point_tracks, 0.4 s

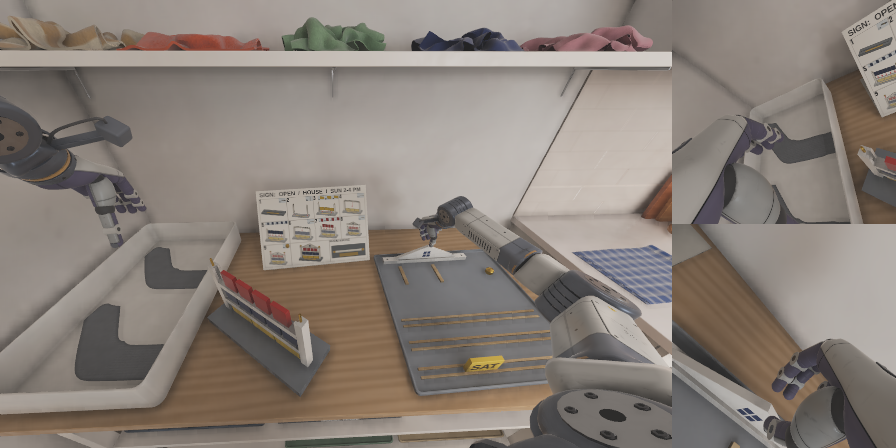R 347 61 840, 19 79 59, -15 -57 81, 25, tips 15 27 124, 24 67 125, 6 67 125, -10 40 66, -21 40 59. L -386 -5 415, 0 82 57, 37 53 -76, 96, tips 15 12 123, 21 -106 124, 4 -106 125, -13 -107 122, -28 -104 102. Base. Head -22 35. Camera 645, 0 -82 -57
0: (429.4, 213.4, 0.770)
1: (430.4, 243.2, 0.822)
2: (424.7, 235.8, 0.858)
3: (0.015, 0.027, 0.124)
4: (0.024, 0.067, 0.125)
5: (0.006, 0.067, 0.125)
6: (-0.010, 0.040, 0.066)
7: (-0.021, 0.040, 0.059)
10: (85.1, 156.4, 0.346)
11: (114.8, 239.0, 0.370)
12: (136.2, 205.7, 0.459)
13: (0.015, 0.012, 0.123)
14: (0.021, -0.106, 0.124)
15: (0.004, -0.106, 0.125)
16: (-0.013, -0.107, 0.122)
17: (-0.028, -0.104, 0.102)
base: (0.000, 0.000, 0.000)
head: (-0.377, 0.612)

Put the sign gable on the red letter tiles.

0: (429.1, 214.8, 0.781)
1: (430.4, 244.2, 0.833)
2: (425.5, 236.8, 0.869)
10: (84.8, 156.6, 0.345)
11: (114.7, 239.2, 0.370)
12: (136.2, 205.8, 0.458)
